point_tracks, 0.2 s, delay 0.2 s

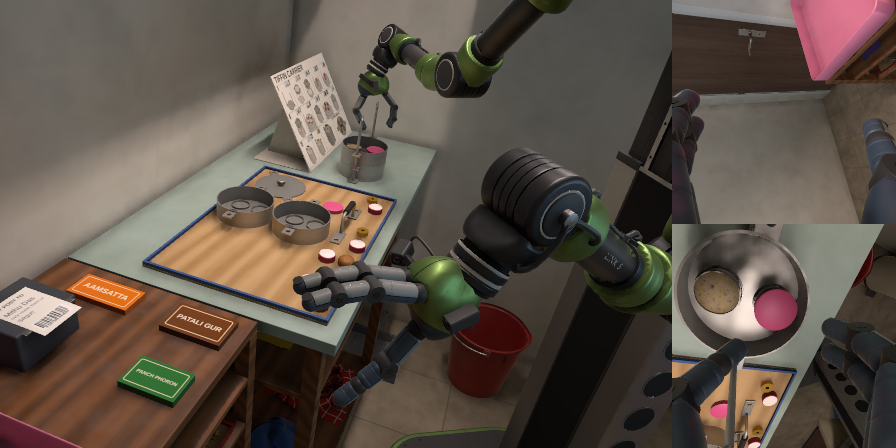R 121 -299 1567, 11 90 42, 99 -14 4, 60, tips 0 -39 145, 12 38 147, -12 38 147. L -3 114 489, -90 38 -20, 20 78 59, 126, tips 0 75 145, 12 -74 147, -12 -74 147. Base. Camera 663, 12 -86 -49
0: (372.3, 81.5, 1.516)
1: (362.2, 124.2, 1.565)
2: (388.9, 120.6, 1.569)
3: (0.000, -0.039, 0.145)
4: (0.012, 0.038, 0.147)
5: (-0.012, 0.038, 0.147)
10: (443.2, 293.6, 0.512)
11: (345.9, 392.8, 0.532)
12: (313.8, 290.2, 0.446)
13: (0.000, 0.075, 0.145)
14: (0.012, -0.074, 0.147)
15: (-0.012, -0.074, 0.147)
base: (0.000, 0.000, 0.000)

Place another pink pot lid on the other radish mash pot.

0: (375.2, 61.8, 1.426)
1: (359.3, 106.5, 1.473)
2: (386.2, 104.6, 1.494)
3: (0.000, -0.040, 0.145)
4: (0.012, 0.039, 0.147)
5: (-0.012, 0.039, 0.147)
10: (443.2, 293.7, 0.512)
11: (345.9, 392.8, 0.532)
12: (313.8, 290.3, 0.446)
